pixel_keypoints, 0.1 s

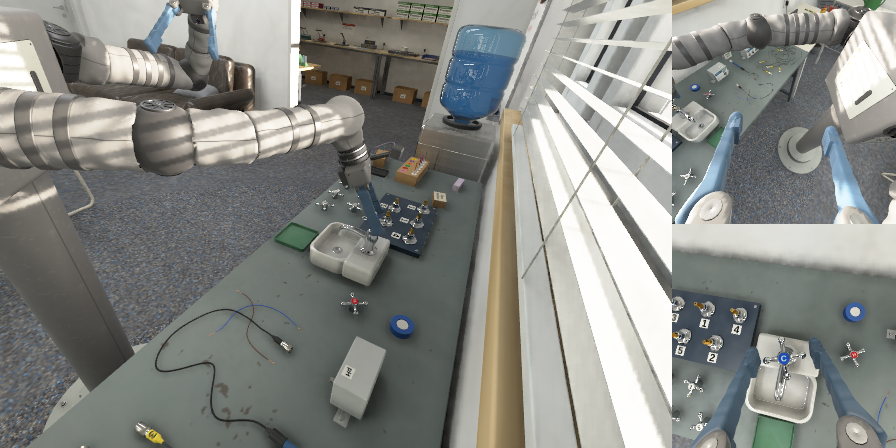R 100 -13 745, 36 79 49, -10 56 -82, 77. L -347 -396 682, -8 97 -24, -100 -9 -3, 124. Camera 555, 10 -82 -57

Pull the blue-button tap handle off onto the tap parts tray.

R524428502539476501540508501
